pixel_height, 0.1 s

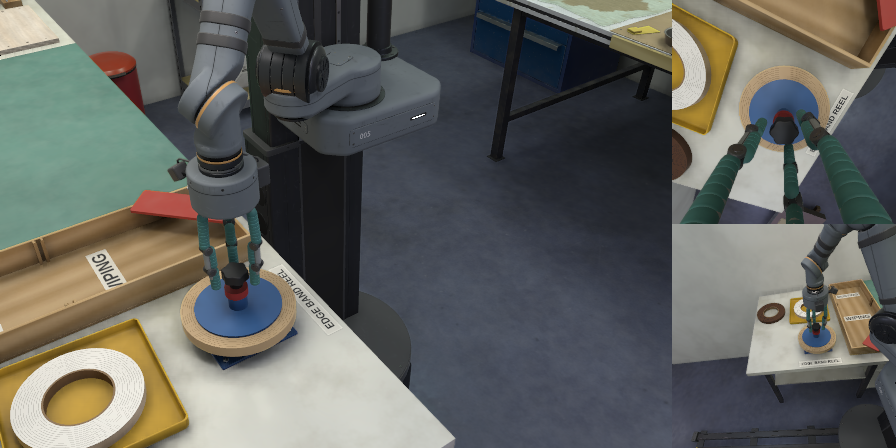R -161 709 805, 0 100 0, -18 0 98, 54. Base. Camera 833, 0 61 80, 100 0 0

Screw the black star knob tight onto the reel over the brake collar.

R233271124499457500474 B500500500
